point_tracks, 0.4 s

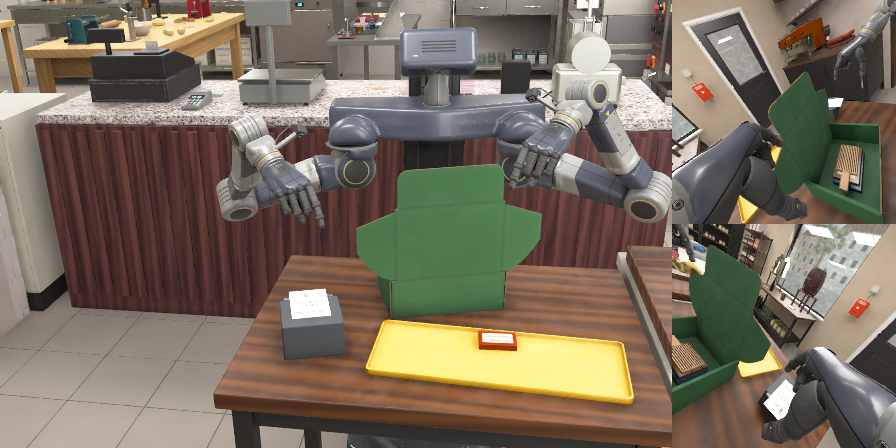R -53 -8 1504, 34 91 25, 44 7 -89, 55, tips 15 -1 124, 15 95 126, 6 43 74, -10 40 66, -21 39 60. L 390 -86 1508, -30 90 31, 60 -7 80, 59, tips 15 3 124, 15 -97 125, 6 -44 74, -10 -40 66, -22 -39 60. Base. Camera 775, -4 -92 -38
0: (288.8, 165.9, 1.474)
1: (302.2, 218.1, 1.537)
2: (317.2, 220.6, 1.470)
3: (0.015, -0.001, 0.124)
4: (0.015, 0.095, 0.126)
5: (0.006, 0.043, 0.074)
6: (-0.010, 0.040, 0.066)
7: (-0.021, 0.039, 0.060)
10: (544.1, 127.6, 1.471)
11: (529.1, 181.5, 1.539)
12: (514.4, 182.6, 1.476)
13: (0.015, 0.003, 0.124)
14: (0.015, -0.097, 0.125)
15: (0.006, -0.044, 0.074)
16: (-0.010, -0.040, 0.066)
17: (-0.022, -0.039, 0.060)
base: (0.000, 0.000, 0.000)

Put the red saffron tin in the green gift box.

0: (288.7, 166.0, 1.474)
1: (302.1, 218.2, 1.537)
2: (317.1, 220.7, 1.470)
3: (0.015, -0.002, 0.124)
7: (-0.021, 0.039, 0.059)
10: (560.6, 142.8, 1.404)
11: (554.1, 201.8, 1.461)
12: (529.4, 200.5, 1.413)
13: (0.015, 0.004, 0.125)
16: (-0.010, -0.040, 0.065)
17: (-0.021, -0.039, 0.060)
